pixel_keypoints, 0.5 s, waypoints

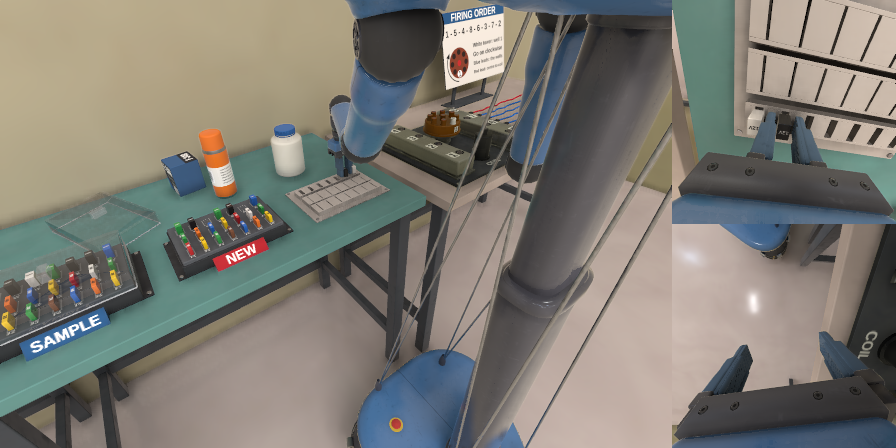R 670 -208 1163, 6 80 60, -74 -36 56, 94. L 29 -185 1214, 5 80 60, -82 38 -43, 25. Base. Camera 614, -6 -80 -60

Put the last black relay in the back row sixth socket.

R708355500 L506371498505420503509418494 B499500500
